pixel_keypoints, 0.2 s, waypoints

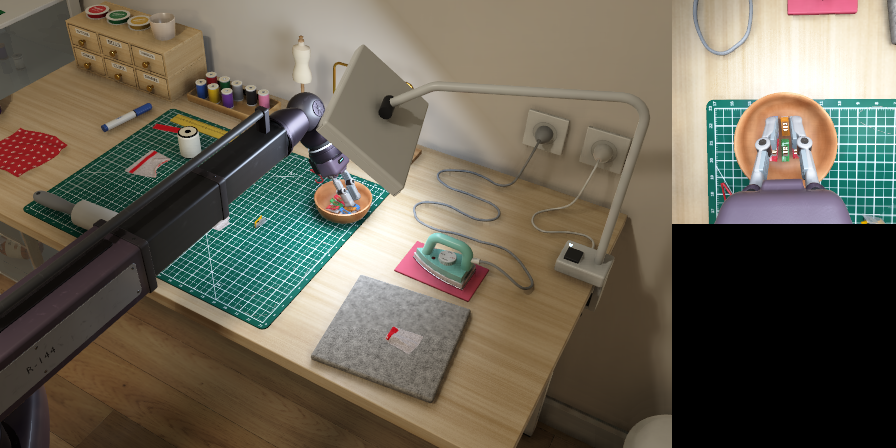R 31 -52 1438, 45 81 36, -49 57 -66, 13. Camera 943, 0 -76 -65

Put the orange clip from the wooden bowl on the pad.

R496389497521461503514474503
